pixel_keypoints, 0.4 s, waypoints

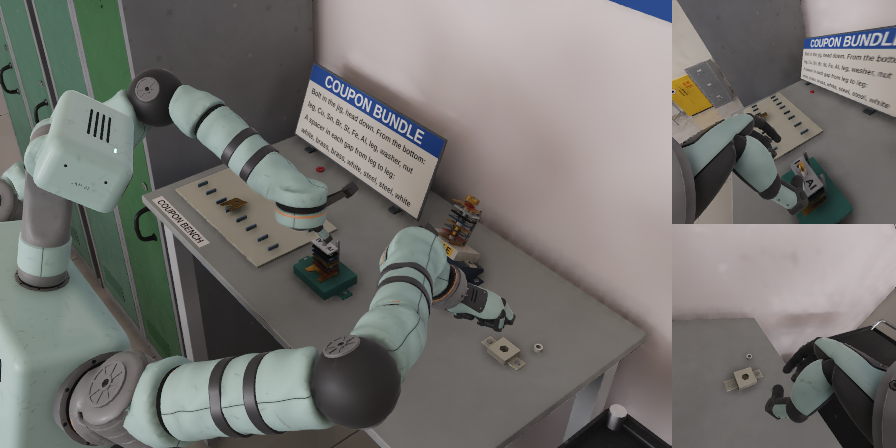R 220 148 1157, 12 51 85, 94 20 -26, 11, tips 14 23 91, 14 56 92, 5 36 62. L -34 8 1348, 36 55 75, 57 50 -65, 35, tips 13 -7 94, 12 -72 94, 6 -37 62. Base. Camera 937, 0 -79 -61

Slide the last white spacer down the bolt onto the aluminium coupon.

R699627572688666567709678561t500500500i500500500m500500500 L400359572432440559427418559t500500500i500500500m500501499 B500500500
